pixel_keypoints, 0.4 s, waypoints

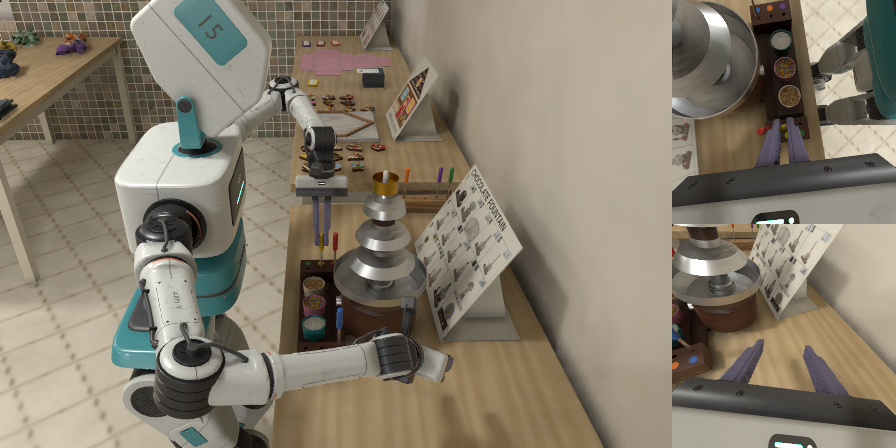R 179 256 1079, 37 21 90, 87 25 -42, 74. L -37 42 1419, -1 98 21, -100 0 -3, 12. Base. Camera 910, 0 -86 -51

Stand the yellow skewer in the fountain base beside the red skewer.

R575694500568681500613706501 L485455501477524500494524500 B499500500
